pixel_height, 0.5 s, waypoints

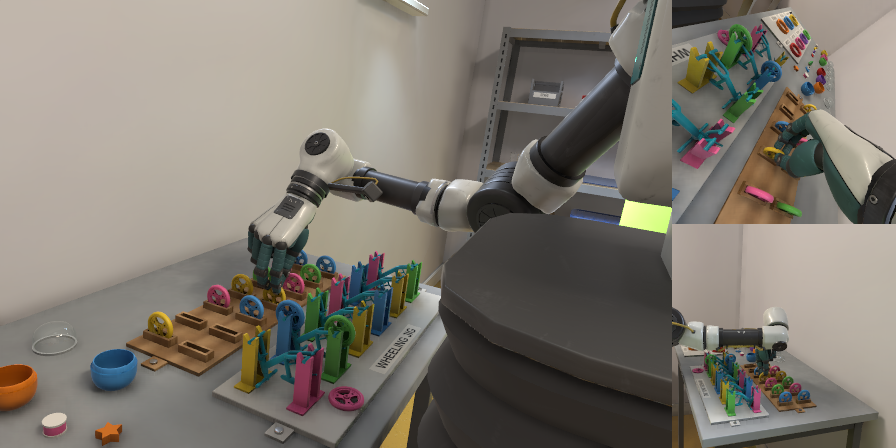R -64 308 748, -13 99 7, -45 0 -89, 2, tips 15 39 124, 23 56 125, 6 56 125, -10 40 62, -21 40 55. Base. Camera 359, 3 26 96, 100 -10 0

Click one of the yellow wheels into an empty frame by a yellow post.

R280250104500500499498t502517493i498491496m500492496r500500497l500501497 B500500500
